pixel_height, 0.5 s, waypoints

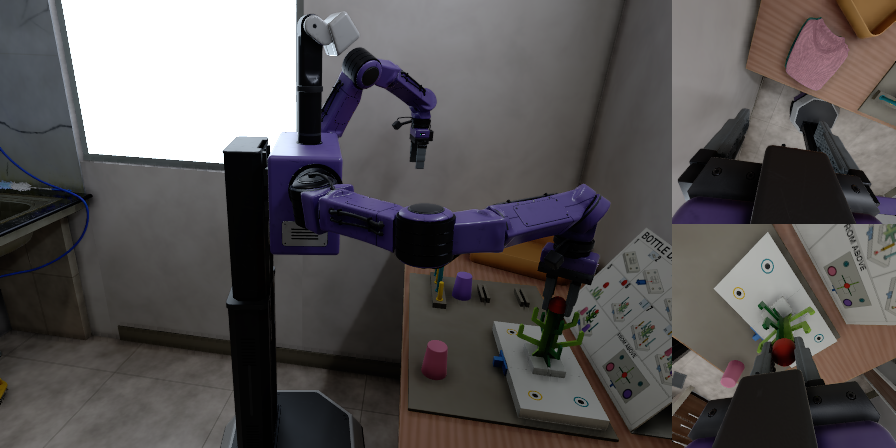R 468 460 752, 1 100 0, 80 -1 -59, 30. L 302 347 1517, 0 100 0, 3 0 -100, 94. Base. Camera 639, 1 37 93, 100 -3 0

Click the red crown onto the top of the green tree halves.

R558302186500500501490 L417161291500500500500 B500500500
